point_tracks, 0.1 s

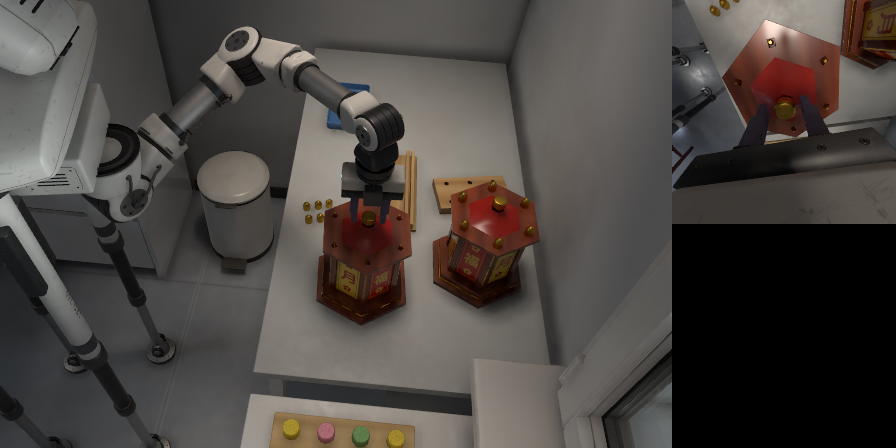R 63 -16 1133, -4 63 78, 100 5 1, 44. Base. Camera 1102, 3 -63 -78
0: (372.9, 171.0, 1.039)
1: (350.9, 213.7, 1.132)
2: (384.1, 215.4, 1.133)
base: (0.000, 0.000, 0.000)

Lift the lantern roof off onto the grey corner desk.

0: (372.5, 172.5, 1.042)
1: (350.7, 215.0, 1.135)
2: (383.8, 216.6, 1.136)
